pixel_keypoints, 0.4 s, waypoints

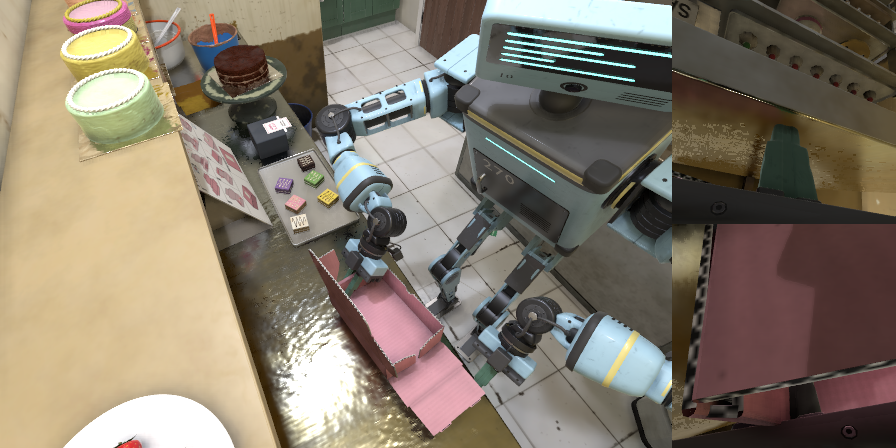R 26 167 902, -44 82 36, 53 57 -63, 9. L 302 348 773, -47 82 33, 65 58 -50, 0. Base. Camera 1682, -6 -61 -79

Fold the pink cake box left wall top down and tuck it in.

R534550507508597509512606516 L668682483635745485627734484 B500500500
